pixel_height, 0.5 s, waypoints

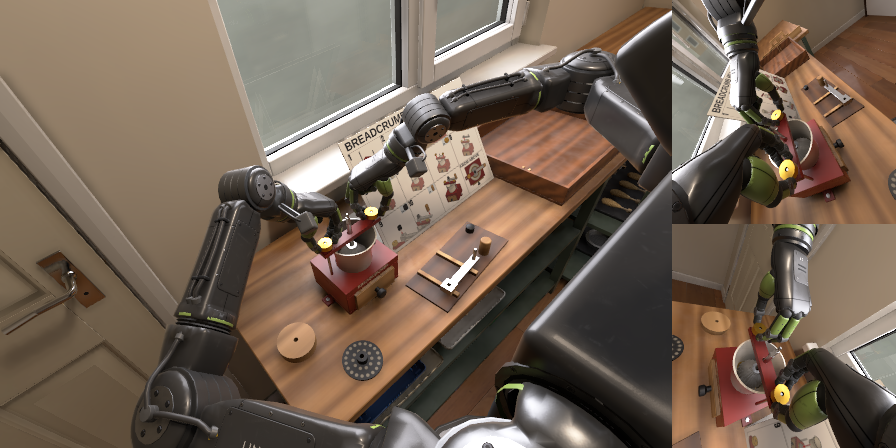R 6 504 557, 0 100 0, -99 0 12, 21, tips 14 28 124, 24 63 126, 6 65 125, -10 41 57, -22 40 52. L -91 503 480, 0 100 0, -68 0 -73, 20, tips 14 -29 124, 24 -65 125, 6 -63 125, -10 -41 57, -22 -41 52. Base. Camera 682, -9 69 72, 99 13 0

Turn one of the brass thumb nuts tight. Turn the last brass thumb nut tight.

R370210178500580499485t502512497i499495499m500495498r499502498l500501499 L323241180499598500485t502486496i499507498m500505498r500500500l500499499
